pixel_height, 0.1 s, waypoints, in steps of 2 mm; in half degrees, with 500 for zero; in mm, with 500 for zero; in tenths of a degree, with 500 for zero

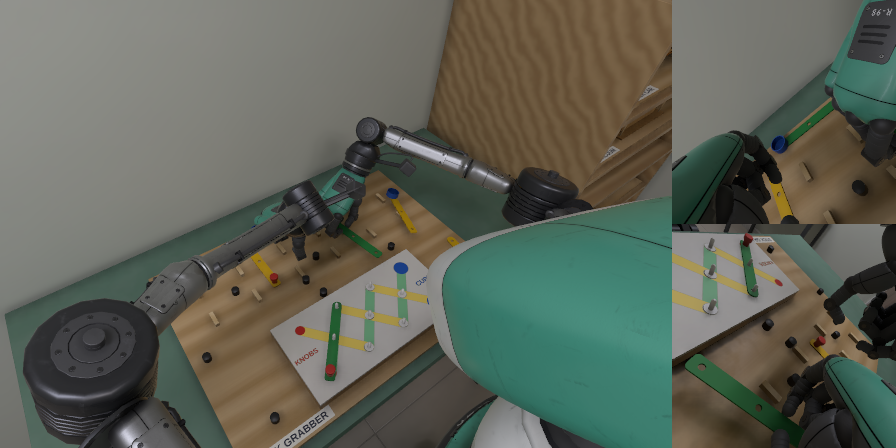R 26 663 602, 0 100 0, -64 0 -77, 5, tips 18 31 107, 18 60 108, 7 44 69, -10 40 60, -21 40 55. L -79 615 518, -1 100 -1, 55 0 -84, 19, tips 17 -23 107, 17 -71 108, 7 -44 74, -10 -40 66, -22 -39 59. Base. Camera 1502, 1 73 68, 100 -2 0

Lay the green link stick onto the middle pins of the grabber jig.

R346239428498526499495t500505497i501493497m500500497r500501497l500500499 L278230443501526499499t500500501i500500500m500500499r500500499l500500499 B500500500
